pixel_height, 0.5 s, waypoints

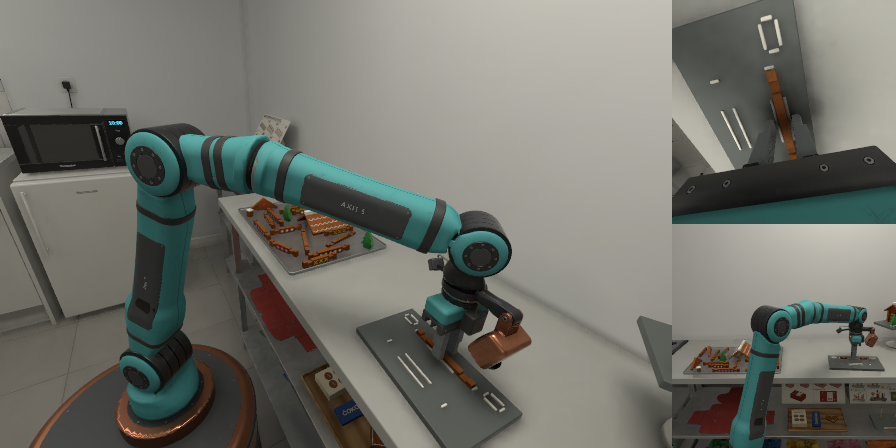R 225 436 411, -1 100 0, 89 1 45, 24. Camera 473, 2 42 91, 100 -5 0

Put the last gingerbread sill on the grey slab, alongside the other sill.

R420297085500529498504
